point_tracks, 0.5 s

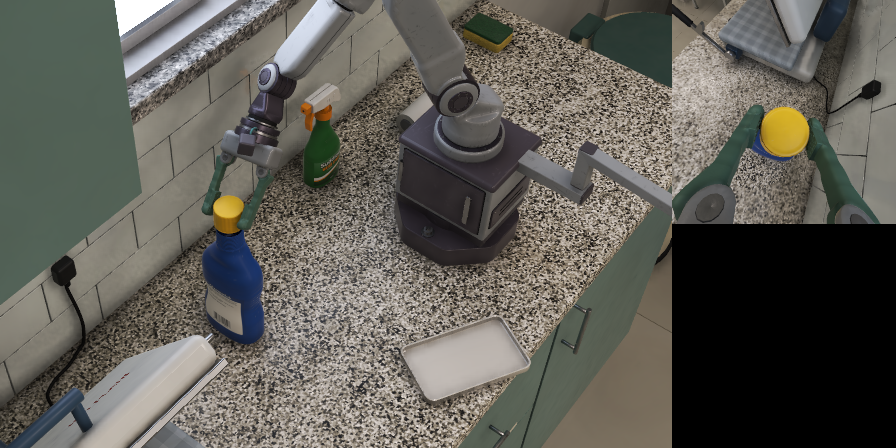R -168 -17 1742, -36 93 9, -89 -37 28, 47. Camera 1592, 3 -66 -75
0: (254.1, 139.5, 1.731)
1: (245.8, 219.7, 1.733)
2: (208.7, 204.0, 1.751)

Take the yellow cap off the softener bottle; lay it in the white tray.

0: (256.6, 139.5, 1.728)
1: (246.5, 218.8, 1.731)
2: (214.5, 205.8, 1.746)
